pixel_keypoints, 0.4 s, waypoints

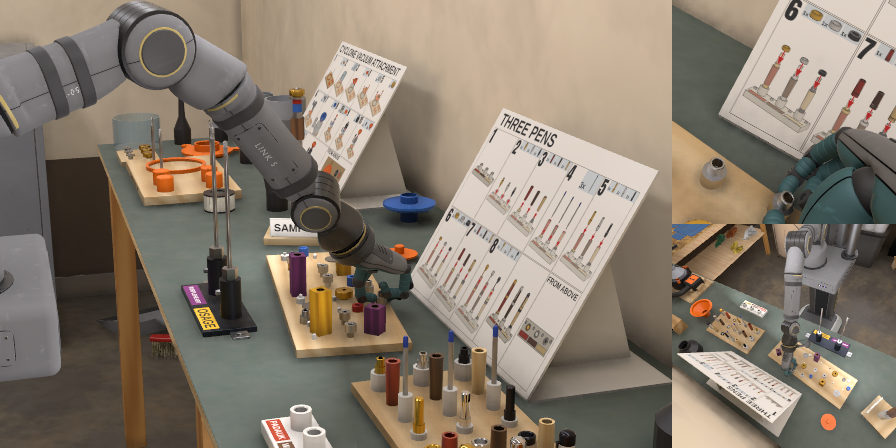R 65 111 1580, -5 82 57, 98 -6 18, 5, tips 15 26 91, 15 50 92, 5 37 62. Base. Camera 1339, -1 -96 -28

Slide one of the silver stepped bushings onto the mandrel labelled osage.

R552513500538617500551615500t500501500i500497499m500500497 B500500500
